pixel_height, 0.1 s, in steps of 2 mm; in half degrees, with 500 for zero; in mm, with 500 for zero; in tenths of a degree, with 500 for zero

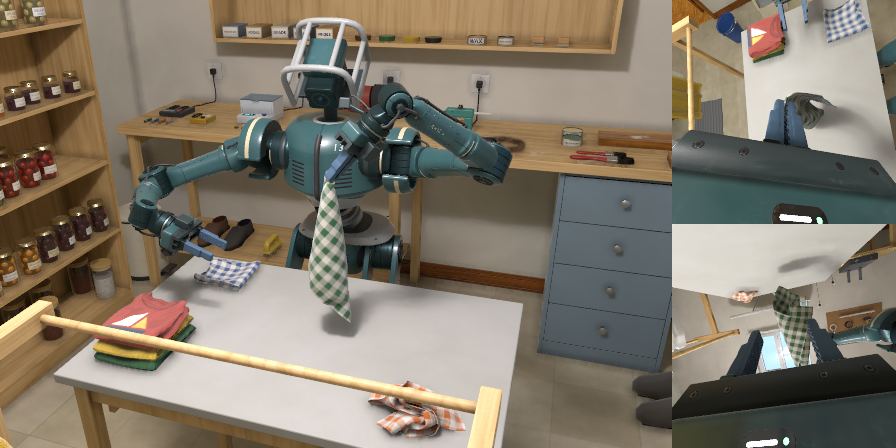R -312 688 1386, 89 34 -31, 33 2 94, 59. L -18 467 1293, -64 77 -1, 54 46 70, 3. Base. Camera 1661, -1 41 91, 100 2 0

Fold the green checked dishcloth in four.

R214249487 L332175596512493504502 B500500500
